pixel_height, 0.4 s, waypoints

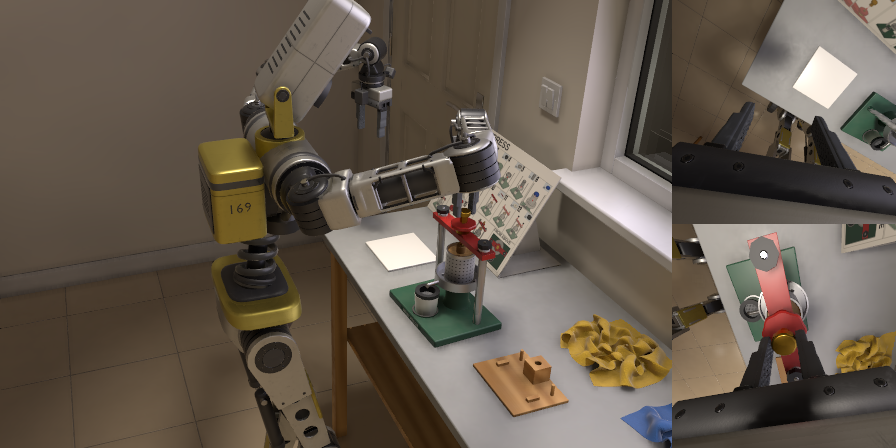R 286 801 1518, 0 100 0, 92 0 39, 28. L 88 753 1892, 0 100 0, 63 0 -78, 68. Base. Camera 1074, 0 48 88, 100 1 0

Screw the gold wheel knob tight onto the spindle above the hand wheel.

R463209273500603500472 L370127322500499500500 B500500500
